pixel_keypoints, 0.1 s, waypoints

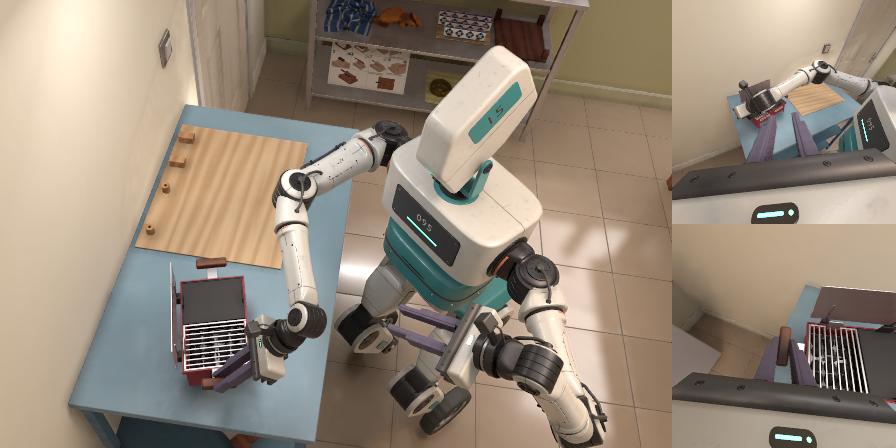R -240 328 1331, -71 55 43, -18 -74 65, 20. L 115 171 1123, -72 -18 67, 52 -78 35, 30. Base. Camera 1434, 8 -60 -80

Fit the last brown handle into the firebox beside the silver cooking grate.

R423698509386743514386730504 L621673500 B500500500
